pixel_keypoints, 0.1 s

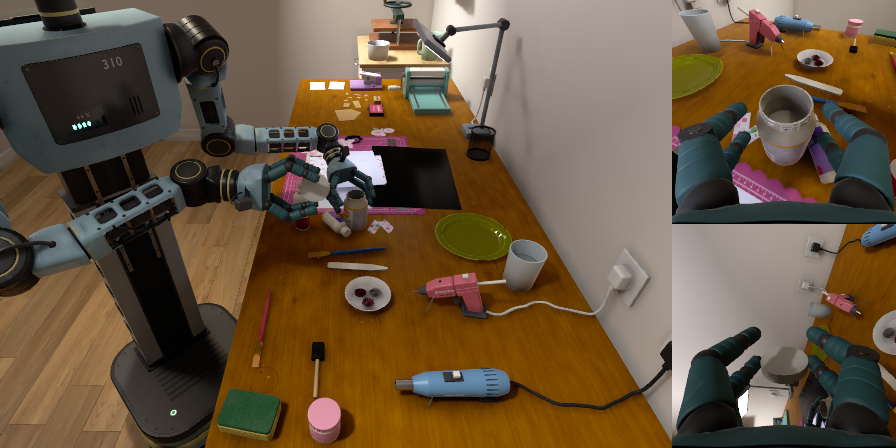R -46 -62 767, 100 6 5, -7 89 44, 47, tips 19 -32 131, 19 31 131, -19 34 132, -19 -33 131. L 51 -62 1113, 35 85 -39, -92 24 -30, 77, tips 19 47 131, 19 -47 131, -19 -47 131, -19 47 131. Camera 711, -1 -79 -61

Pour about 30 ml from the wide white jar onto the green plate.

R411443500476422498474475502t500500500i500500500m500478495r500522495 L503416499500476498536463500t500500500i500499500m500500501r500500501
